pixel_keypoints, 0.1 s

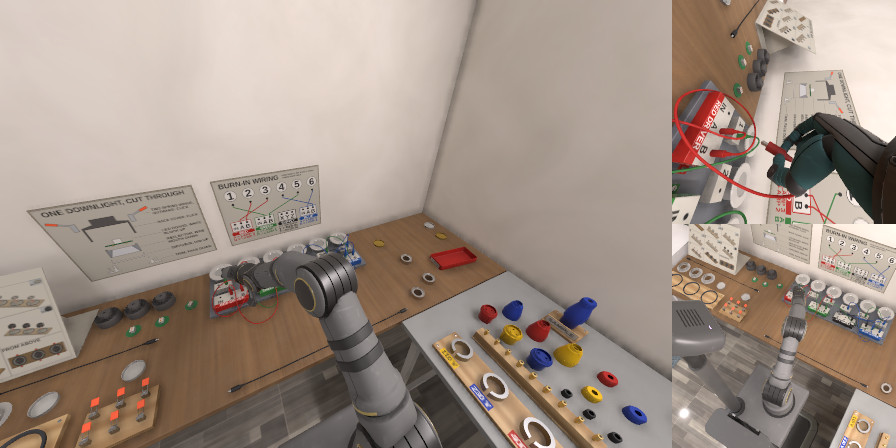R -346 177 785, -15 21 97, -97 -21 -10, 0, tips 17 29 90, 16 47 91, 5 38 53. Base. Camera 756, 0 -82 -57

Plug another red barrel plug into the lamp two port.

R398565556409557551403557549t501516491i503485490m500500500
